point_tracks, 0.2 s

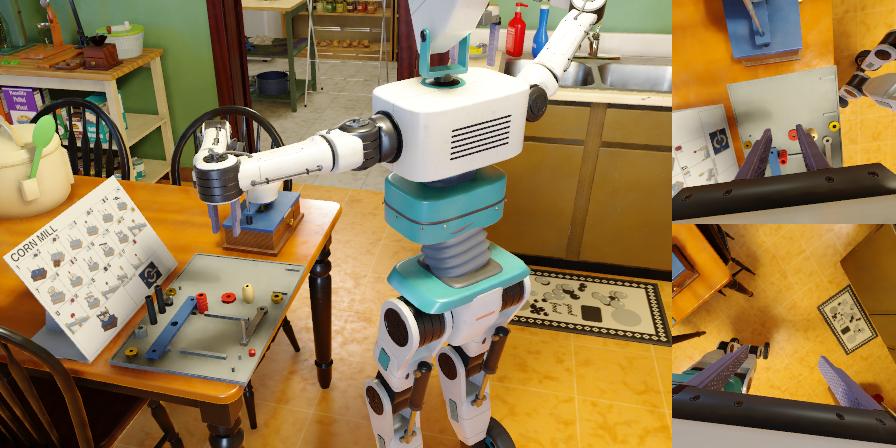R 397 -459 1853, 3 87 49, 86 -27 43, 128. L -279 13 1623, 0 87 50, 97 12 -22, 44. Base. Camera 1732, -3 -87 -49
0: (475.2, 22.1, 1.795)
1: (451.9, 68.8, 1.821)
2: (491.1, 60.6, 1.886)
10: (220.9, 185.7, 1.564)
11: (237.1, 229.7, 1.616)
12: (213.5, 226.5, 1.630)
base: (0.000, 0.000, 0.000)

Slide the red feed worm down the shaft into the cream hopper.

0: (475.2, 22.1, 1.795)
1: (452.0, 68.8, 1.821)
2: (491.1, 60.5, 1.885)
10: (210.5, 203.8, 1.540)
11: (227.7, 247.8, 1.592)
12: (203.9, 244.7, 1.606)
